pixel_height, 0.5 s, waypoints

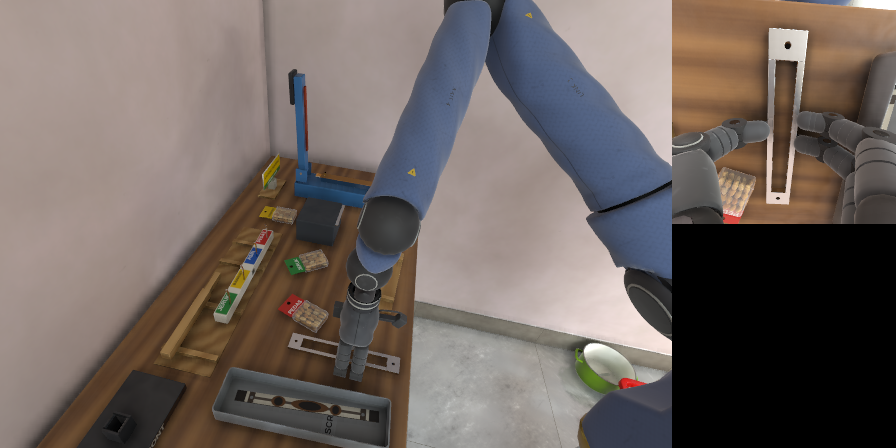R 80 671 407, -1 100 0, -21 0 -98, 28, tips 0 -28 159, 15 23 160, -15 23 160. Base. Camera 679, 4 62 78, 100 -7 0

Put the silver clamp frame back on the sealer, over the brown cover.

R351350023500501500485t500513494i500490496m500489496 B500500500
